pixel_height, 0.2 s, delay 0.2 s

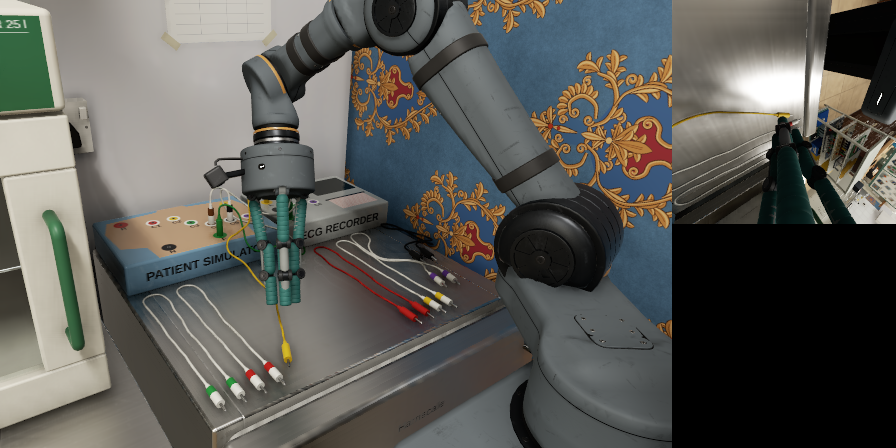R -51 378 599, 10 88 -46, 94 -24 -25, 20. Camera 451, 2 41 91, 100 -5 0

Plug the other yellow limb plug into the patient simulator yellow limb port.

R284318044479501495500
